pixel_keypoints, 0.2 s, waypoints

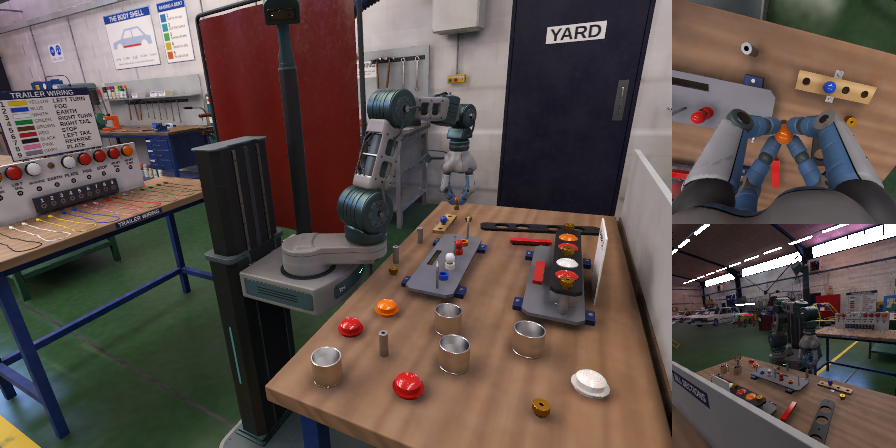R 391 -81 1253, 7 93 35, 89 -22 41, 18, tips 0 -18 156, 18 0 156, 0 18 157, -18 0 156. Base. Camera 524, -7 -93 -35

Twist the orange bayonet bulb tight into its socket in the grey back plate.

R626407455621465458626463454t500516492i474500484m500474483r526500484
